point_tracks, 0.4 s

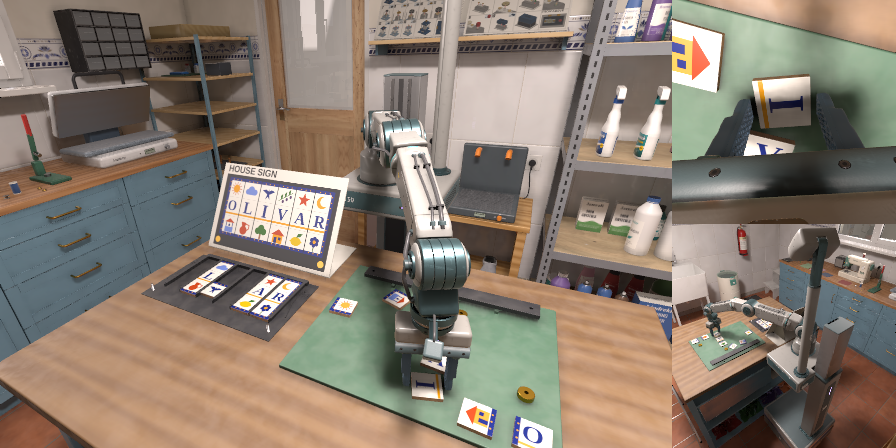R 152 258 608, 4 90 43, -99 -3 16, 57. Base. Camera 531, -3 -90 -43
0: (431.5, 320.7, 0.556)
1: (450.0, 379.8, 0.602)
2: (402.7, 375.3, 0.614)
base: (0.000, 0.000, 0.000)

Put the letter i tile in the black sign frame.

0: (430.7, 325.8, 0.562)
1: (449.2, 384.2, 0.607)
2: (402.3, 379.6, 0.619)
